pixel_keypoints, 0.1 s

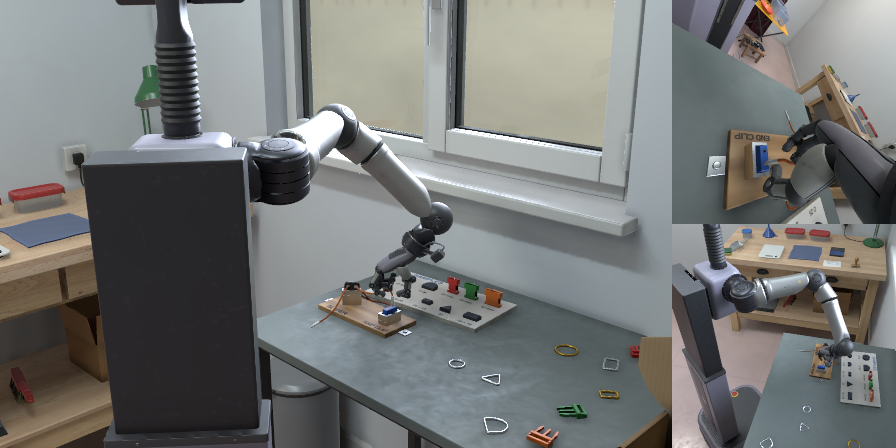R 121 160 1691, 2 95 31, -100 1 5, 12, tips 14 22 91, 14 57 92, 5 36 62, -8 34 56. Base. Camera 742, -2 -95 -31

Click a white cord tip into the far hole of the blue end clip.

R554531500560607500548607500t500500500i500500500m500500500r500500499 B500500500
